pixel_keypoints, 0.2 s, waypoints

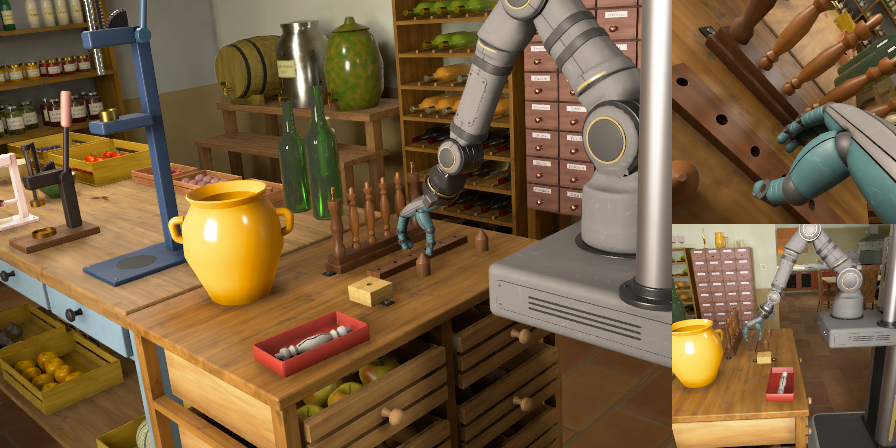R 158 44 1435, 10 95 30, -67 -16 73, 45, tips 13 11 104, 17 69 105, 3 68 106. Base. Camera 506, -10 -95 -30

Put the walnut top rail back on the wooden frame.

R577452503595546501568536504t500500500i500500500m500500500 B500500500
